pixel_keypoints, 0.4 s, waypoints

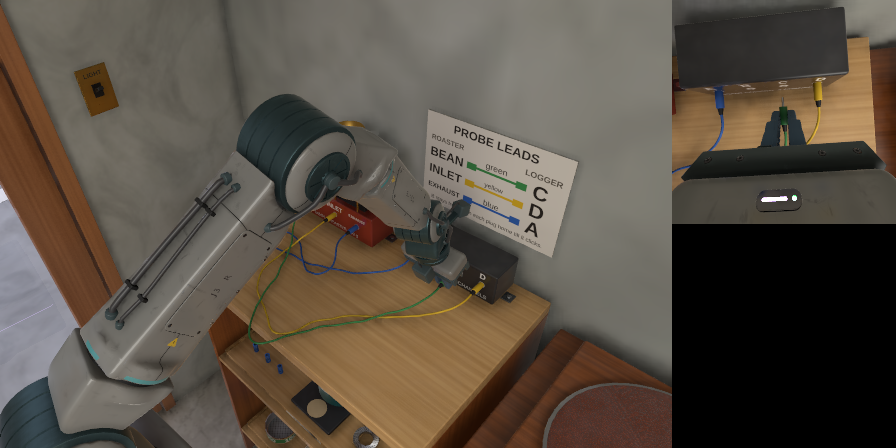R 209 107 1004, 35 51 79, 71 41 -57, 10. Base. Camera 1629, -5 -78 -63

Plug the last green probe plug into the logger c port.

R595541509603579505612586511 B500500500
